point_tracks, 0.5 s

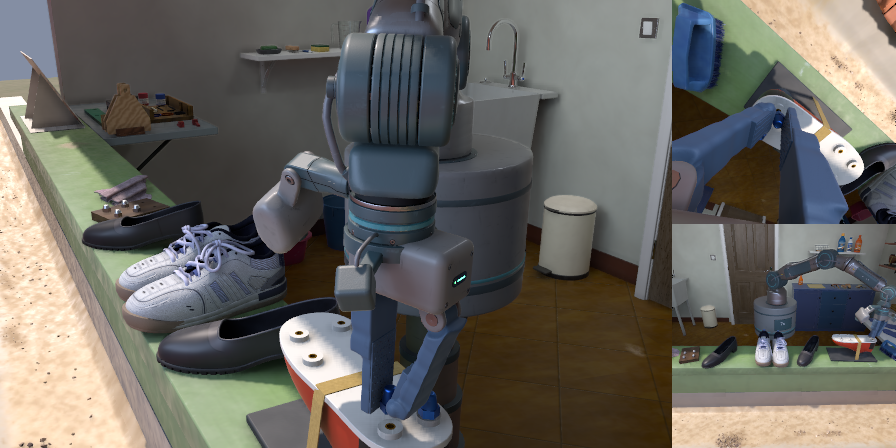R 38 139 545, -2 93 37, -77 -25 59, 13. Base. Camera 470, -1 -95 -33
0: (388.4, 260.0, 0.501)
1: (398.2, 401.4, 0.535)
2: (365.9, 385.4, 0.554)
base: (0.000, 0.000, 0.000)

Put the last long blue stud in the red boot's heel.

0: (388.8, 279.3, 0.506)
1: (396.6, 417.1, 0.542)
2: (367.0, 401.9, 0.560)
